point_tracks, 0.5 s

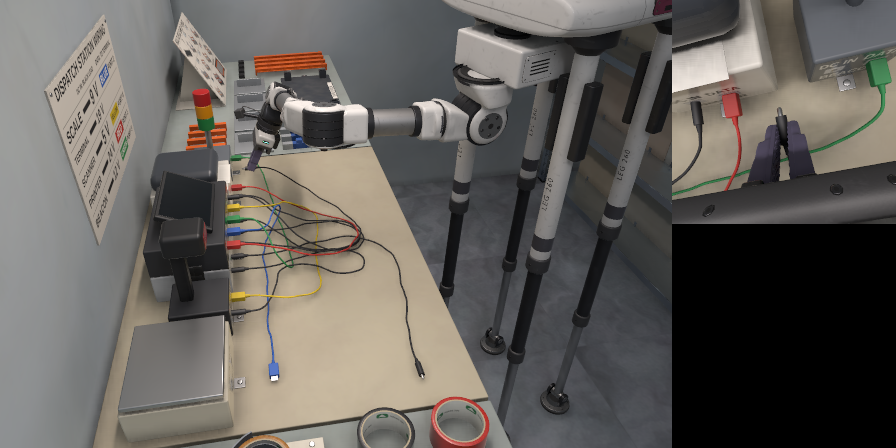R -244 -170 1571, -41 78 47, -16 -56 81, 10. Base. Camera 1649, -2 -82 -57
0: (265.5, 128.4, 1.515)
1: (251.1, 166.7, 1.559)
2: (250.8, 161.7, 1.583)
base: (0.000, 0.000, 0.000)

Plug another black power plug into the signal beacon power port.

0: (261.4, 125.7, 1.572)
1: (247.6, 161.9, 1.620)
2: (247.4, 158.8, 1.636)
